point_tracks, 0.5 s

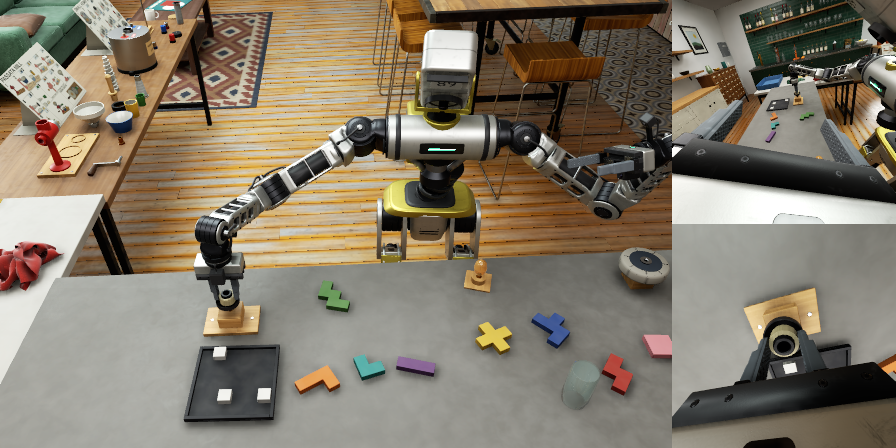R -273 175 1344, 3 77 64, 100 -2 -2, 38. L 563 -128 1202, -98 19 -7, -11 -23 97, 110. Base. Camera 1088, -3 -77 -64
0: (217.4, 258.1, 1.267)
1: (213.9, 293.3, 1.344)
2: (237.2, 292.8, 1.343)
10: (637.2, 155.9, 1.210)
11: (571.1, 162.0, 1.264)
12: (604.1, 169.7, 1.139)
base: (0.000, 0.000, 0.000)

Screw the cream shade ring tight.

0: (217.5, 258.4, 1.266)
1: (211.3, 294.0, 1.343)
2: (239.9, 292.7, 1.343)
10: (637.3, 156.1, 1.210)
11: (571.2, 162.1, 1.264)
12: (604.2, 169.9, 1.139)
